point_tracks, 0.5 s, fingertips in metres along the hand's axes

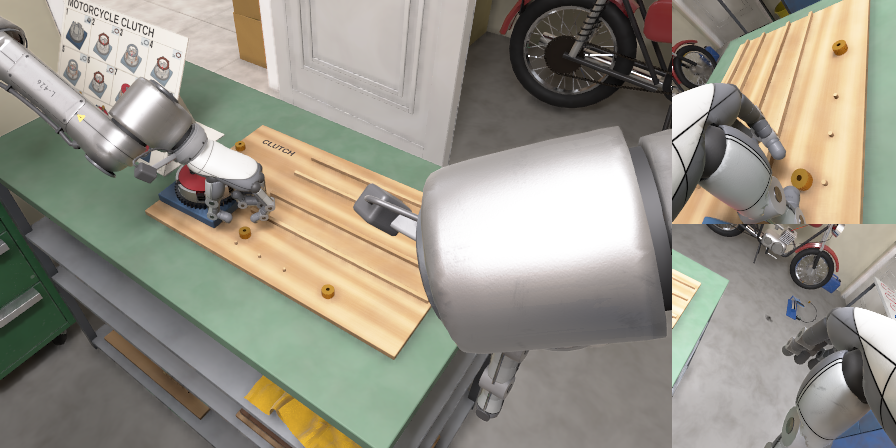R 150 94 404, 2 71 71, 76 -47 45, 104, tips 9 -10 133, 25 112 135, 7 113 135, -11 113 131. L -155 -6 881, 2 71 71, -100 2 0, 17, tips 16 -26 122, 18 -71 123, 7 -47 79, -11 -44 70. Camera 659, -2 -71 -71
0: (579.8, 238.0, 0.319)
1: (479.6, 395.0, 0.377)
2: (576.1, 302.1, 0.432)
3 thumb: (0.009, -0.010, 0.133)
4 index: (0.025, 0.112, 0.135)
5 middle: (0.007, 0.113, 0.135)
6 ring: (-0.011, 0.113, 0.131)
10: (231.1, 162.7, 0.796)
11: (231.1, 219.6, 0.881)
12: (253.3, 219.2, 0.881)
13 thumb: (0.016, -0.026, 0.122)
14 index: (0.018, -0.071, 0.123)
15 middle: (0.007, -0.047, 0.079)
16 ring: (-0.011, -0.044, 0.070)

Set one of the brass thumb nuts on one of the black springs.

0: (580.1, 238.4, 0.319)
1: (479.8, 395.3, 0.377)
2: (576.2, 302.4, 0.432)
10: (232.8, 167.2, 0.801)
11: (232.8, 223.2, 0.886)
12: (254.5, 222.8, 0.886)
13 thumb: (0.016, -0.027, 0.122)
14 index: (0.018, -0.074, 0.123)
15 middle: (0.007, -0.047, 0.081)
16 ring: (-0.011, -0.043, 0.072)
